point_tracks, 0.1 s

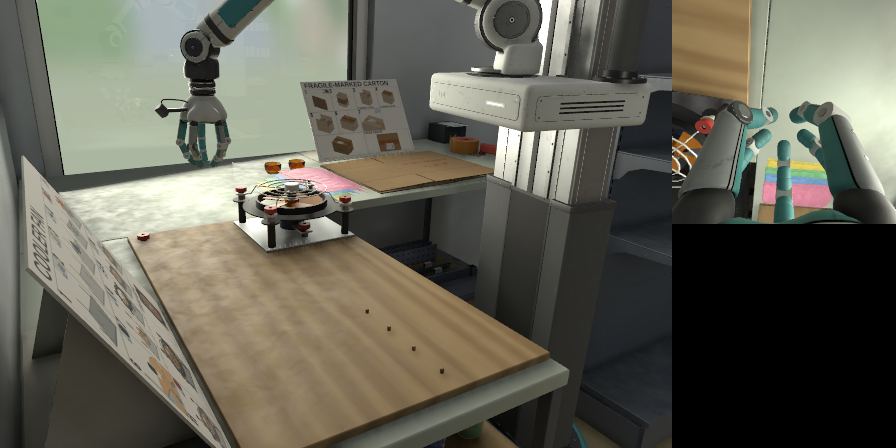R -308 -153 1258, -4 94 33, 26 -31 92, 35, tips 0 -26 147, 24 -8 146, 15 21 147, -15 20 146, -24 -8 147. Base. Camera 1243, 1 -94 -33
0: (202.2, 106.5, 1.218)
1: (198.8, 160.5, 1.232)
2: (210.0, 156.0, 1.283)
3: (0.000, -0.026, 0.147)
4: (0.024, -0.008, 0.146)
5: (0.015, 0.021, 0.147)
6: (-0.015, 0.020, 0.146)
7: (-0.024, -0.008, 0.147)
base: (0.000, 0.000, 0.000)

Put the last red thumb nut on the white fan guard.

0: (188.9, 112.0, 1.182)
1: (187.0, 167.8, 1.195)
2: (195.4, 162.6, 1.247)
3: (0.000, -0.025, 0.147)
6: (-0.015, 0.021, 0.146)
